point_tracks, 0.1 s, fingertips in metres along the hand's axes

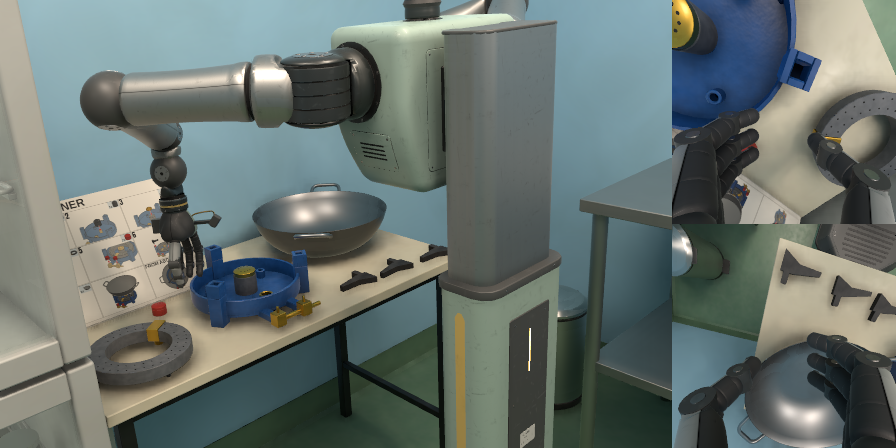R 172 -164 1816, 6 94 33, -49 31 -82, 48, tips 0 -33 145, 23 32 146, 0 32 146, -23 32 146. L -333 113 1488, 10 97 23, -6 24 -97, 51, tips 0 34 145, 23 -34 146, 0 -34 147, -23 -34 146. Base. Camera 684, -7 -94 -32
0: (397.6, 117.7, 1.777)
1: (404.1, 159.1, 1.844)
2: (393.9, 165.1, 1.789)
3 thumb: (0.000, -0.033, 0.145)
4 index: (0.023, 0.032, 0.146)
5 middle: (0.000, 0.032, 0.146)
6 ring: (-0.023, 0.032, 0.146)
10: (175.6, 221.4, 1.460)
11: (179.3, 279.3, 1.454)
12: (188.2, 269.2, 1.522)
13 thumb: (0.000, 0.034, 0.145)
14 index: (0.023, -0.034, 0.146)
15 middle: (0.000, -0.034, 0.147)
16 ring: (-0.023, -0.034, 0.146)
base: (0.000, 0.000, 0.000)

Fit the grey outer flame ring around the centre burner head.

0: (397.6, 117.7, 1.777)
1: (404.1, 159.0, 1.844)
2: (393.8, 165.1, 1.788)
4 index: (0.023, 0.032, 0.147)
5 middle: (0.000, 0.032, 0.147)
6 ring: (-0.023, 0.032, 0.147)
10: (154.1, 231.8, 1.433)
11: (159.4, 290.8, 1.419)
12: (165.4, 281.7, 1.491)
13 thumb: (0.000, 0.036, 0.145)
14 index: (0.023, -0.035, 0.146)
15 middle: (0.000, -0.035, 0.147)
16 ring: (-0.023, -0.035, 0.146)
